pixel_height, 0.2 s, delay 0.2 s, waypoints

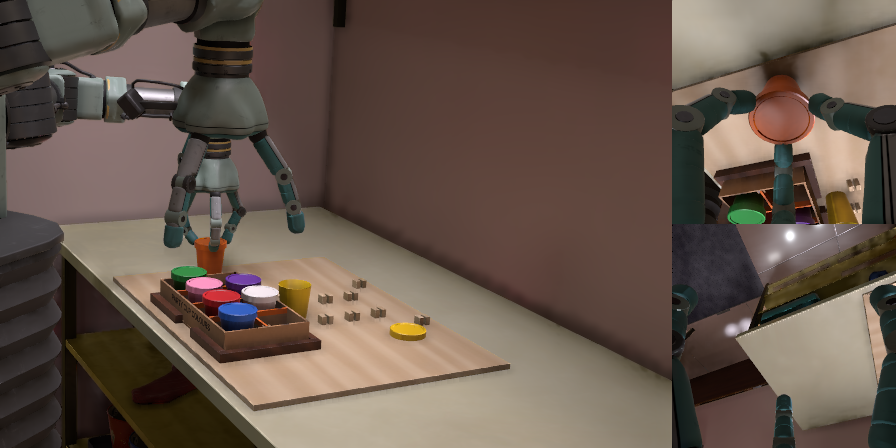R -107 287 1120, 0 100 0, 42 0 91, 142, tips 0 -82 147, 71 41 147, -71 41 147. L -190 526 1900, 1 100 -2, 74 0 68, 49, tips 0 31 145, 30 -17 146, -28 -17 146. Base. Camera 598, 1 25 97, 100 -6 0

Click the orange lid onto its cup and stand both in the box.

R217217311500500500500 L211238072502500501485t500477491i465518481m534517481 B500500500
